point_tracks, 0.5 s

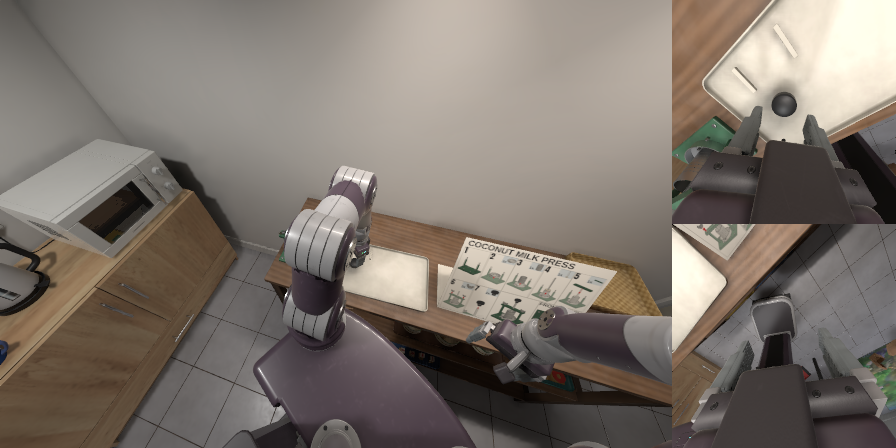R 373 311 532, 0 62 79, 68 58 -45, 94. L 78 131 902, 0 61 79, 43 71 -55, 60. Base. Head 47 52. Camera 875, 0 -61 -79
0: (526.0, 344.2, 0.438)
1: (469.3, 334.5, 0.558)
2: (517.2, 374.9, 0.507)
10: (356.8, 238.9, 0.807)
11: (359.3, 263.6, 0.880)
12: (349.8, 247.8, 0.924)
base: (0.000, 0.000, 0.000)
head: (0.821, 0.909)

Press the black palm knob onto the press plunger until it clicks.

0: (526.1, 344.5, 0.437)
1: (469.3, 334.7, 0.558)
2: (517.3, 375.1, 0.506)
10: (356.3, 242.1, 0.824)
11: (358.9, 265.8, 0.897)
12: (349.9, 250.7, 0.940)
